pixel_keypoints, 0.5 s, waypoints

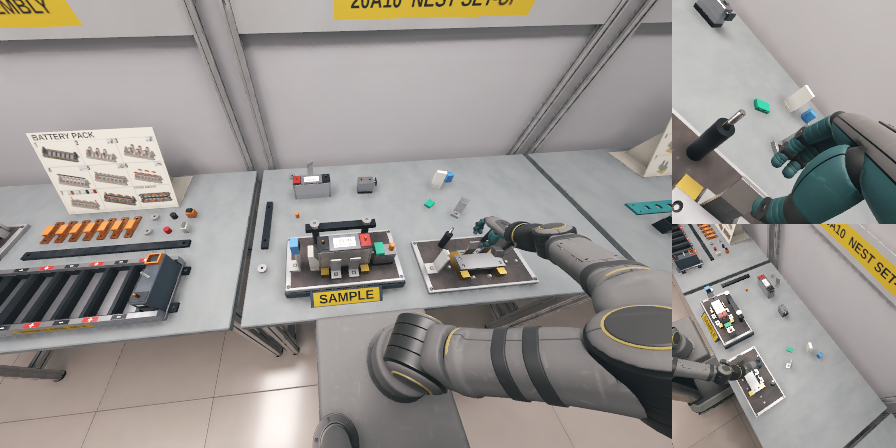R 431 41 667, 3 51 86, -4 -86 51, 30, tips 13 18 105, 18 60 106, 3 61 105. Base. Head -6 53. Camera 691, 0 -61 -79

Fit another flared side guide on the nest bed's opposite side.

R653421686633469651637453651t500500500i500500500m500500500
